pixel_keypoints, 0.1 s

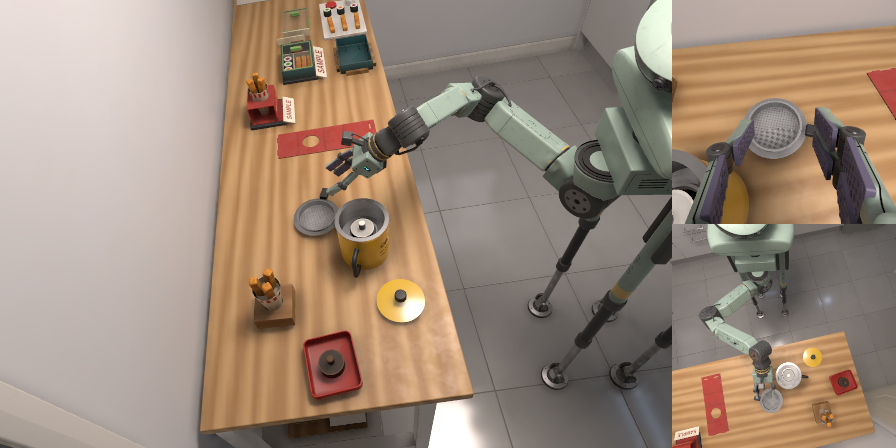R -3 -112 1134, -64 39 66, 10 -81 57, 61. Base. Camera 976, -12 -60 -79

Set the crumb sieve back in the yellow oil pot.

R526406550489450549497416547 B500500500
